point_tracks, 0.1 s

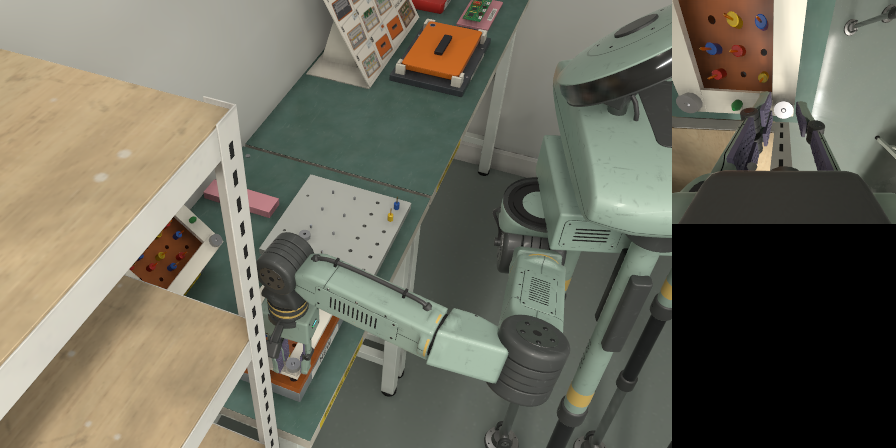R -73 231 1206, 1 71 70, 94 24 -25, 31. Base. Camera 1094, 0 -71 -71
0: (288.3, 315.5, 1.122)
1: (278.2, 354.9, 1.212)
2: (306.1, 363.4, 1.200)
base: (0.000, 0.000, 0.000)

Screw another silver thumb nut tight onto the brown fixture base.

0: (288.2, 315.4, 1.121)
1: (277.0, 360.8, 1.203)
2: (307.1, 357.1, 1.208)
